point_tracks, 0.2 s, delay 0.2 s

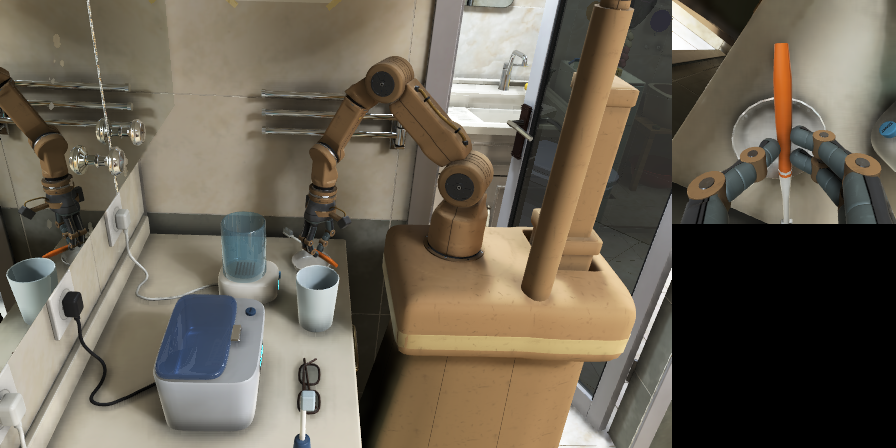R -43 55 1302, -11 88 45, -72 24 -65, 6, tips 0 -10 122, 10 11 122, -10 10 123. Camera 1608, 5 -86 -50
0: (320.9, 199.2, 1.248)
1: (320.1, 246.1, 1.311)
2: (311.4, 249.2, 1.294)
3: (0.000, -0.010, 0.122)
4: (0.010, 0.011, 0.122)
5: (-0.010, 0.010, 0.123)

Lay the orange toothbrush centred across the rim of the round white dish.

0: (321.9, 207.5, 1.255)
1: (319.8, 254.0, 1.317)
2: (313.2, 256.4, 1.304)
3: (0.000, 0.003, 0.116)
4: (0.010, 0.002, 0.119)
5: (-0.010, 0.001, 0.119)
